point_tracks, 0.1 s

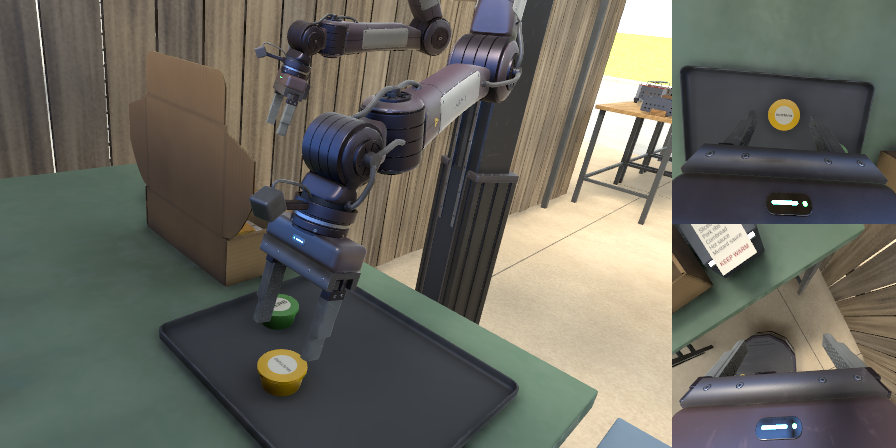R -143 -239 1192, -35 89 28, -32 -40 86, 110. L -55 116 555, -30 93 19, -69 -35 63, 75. Base. Camera 408, 11 -92 -39
0: (292.0, 74.3, 1.158)
1: (281.6, 129.6, 1.136)
2: (270.1, 117.3, 1.248)
10: (317.1, 227.0, 0.531)
11: (260.4, 307.8, 0.585)
12: (314.2, 349.1, 0.525)
base: (0.000, 0.000, 0.000)

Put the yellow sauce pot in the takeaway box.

0: (292.0, 74.3, 1.158)
1: (281.7, 129.6, 1.136)
2: (270.1, 117.3, 1.248)
10: (316.8, 231.4, 0.533)
11: (260.3, 311.5, 0.587)
12: (313.9, 353.1, 0.527)
